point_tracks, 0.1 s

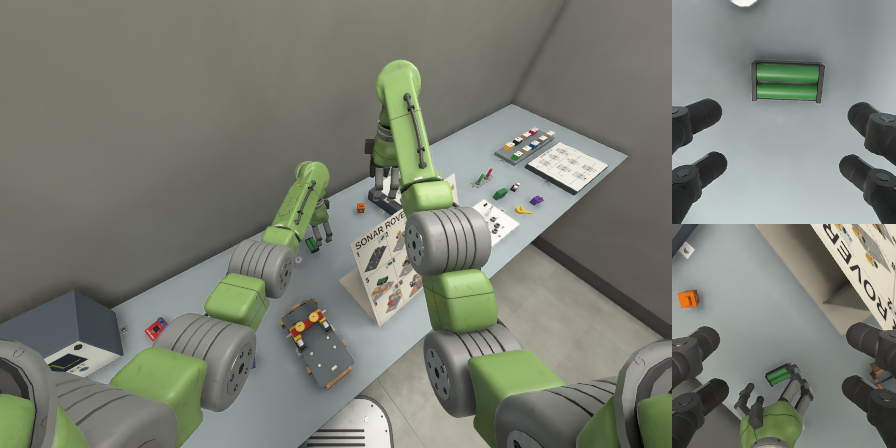R 120 -104 696, 0 62 79, 1 79 -62, 74, tips 18 -45 146, 18 45 147, -18 45 147, -18 -45 147. L -66 28 899, 0 61 79, -48 -69 54, 74, tips 18 45 147, 18 -45 147, -18 -44 147, -18 45 147. Base. Head 0 52. Camera 1602, 0 -62 -79
0: (387.1, 145.0, 0.601)
1: (378.2, 171.8, 0.725)
2: (382.3, 196.5, 0.667)
3: (0.018, -0.045, 0.146)
4: (0.018, 0.045, 0.147)
5: (-0.018, 0.045, 0.147)
6: (-0.018, -0.045, 0.147)
10: (313.6, 208.1, 0.805)
11: (309.8, 221.7, 0.925)
12: (322.0, 241.1, 0.874)
13: (0.018, 0.045, 0.147)
14: (0.018, -0.045, 0.147)
15: (-0.018, -0.044, 0.147)
16: (-0.018, 0.045, 0.147)
base: (0.000, 0.000, 0.000)
head: (0.000, 0.902)

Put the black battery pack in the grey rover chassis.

0: (387.0, 145.1, 0.602)
1: (378.2, 171.8, 0.725)
2: (382.3, 196.5, 0.667)
10: (313.2, 209.6, 0.810)
11: (309.5, 223.0, 0.930)
12: (321.6, 242.4, 0.880)
15: (-0.018, -0.045, 0.147)
